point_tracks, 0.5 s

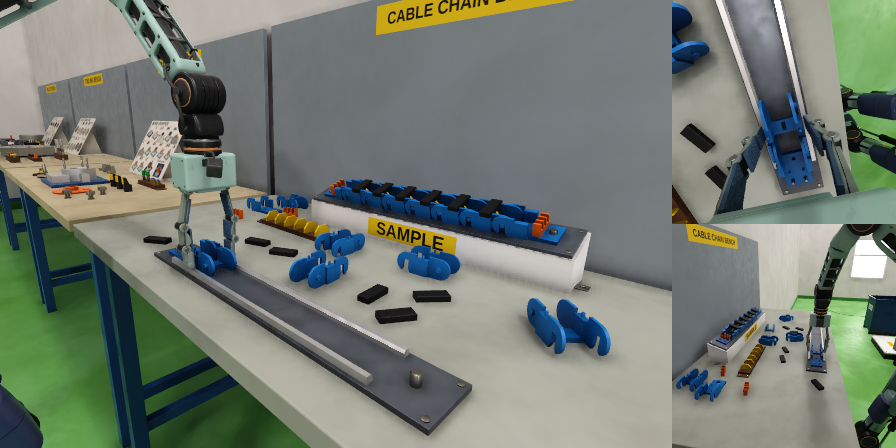R -237 52 710, -2 96 27, -70 17 -69, 69. Base. Camera 282, 2 -96 -26
0: (204.5, 187.3, 0.678)
1: (230.0, 245.4, 0.741)
2: (185.8, 256.0, 0.679)
base: (0.000, 0.000, 0.000)

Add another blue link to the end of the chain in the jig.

0: (202.6, 168.8, 0.669)
1: (228.7, 229.2, 0.732)
2: (183.8, 238.6, 0.670)
